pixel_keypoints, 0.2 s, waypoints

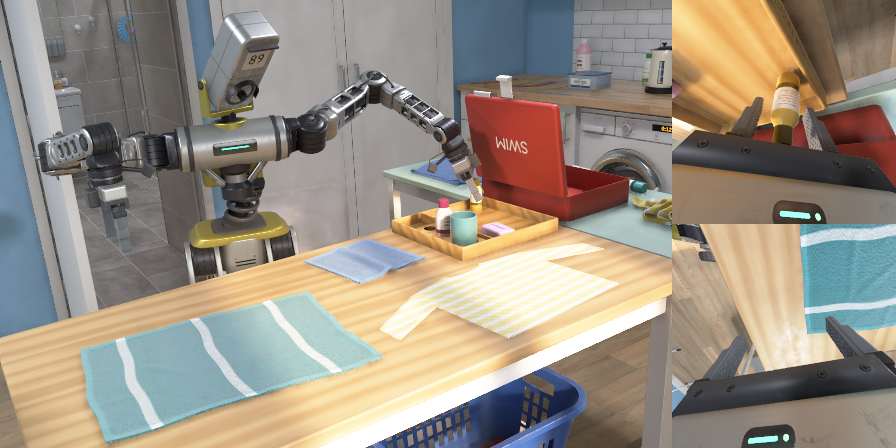R -452 30 1442, 8 95 31, 52 23 -82, 110. L 417 -88 2035, 49 85 18, 24 -33 91, 56. Base. Camera 650, -7 -95 -32

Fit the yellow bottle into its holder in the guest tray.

R272437500 L622400500641450493640457507 B500500500
